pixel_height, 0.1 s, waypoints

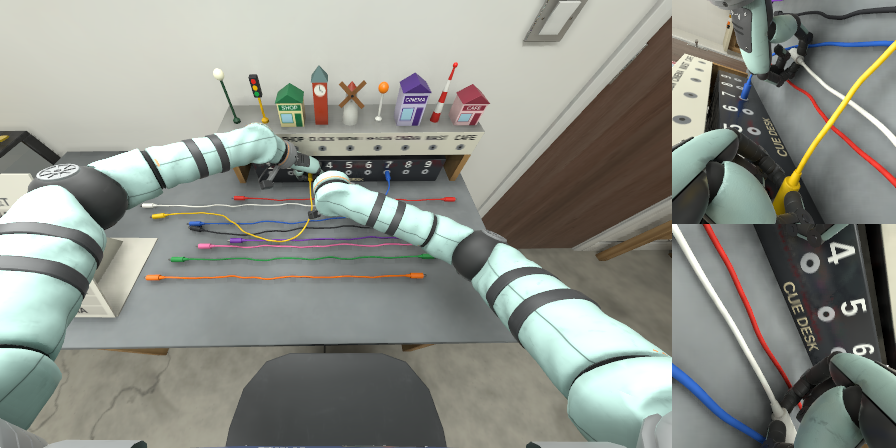R 72 503 383, 42 91 -6, 16 -1 99, 2, tips 15 27 89, 16 47 91, 5 36 59. L -73 469 476, -3 92 40, -100 0 -8, 2, tips 19 -28 89, 15 -47 93, 5 -38 52. Base. Head 0 46. Camera 502, 0 83 55, 100 0 0

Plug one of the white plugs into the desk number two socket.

R361209000499500500498t502514493i503486492m500500496 L309175032500499500498t499486493i504516489m500501501 B500499500 E501500
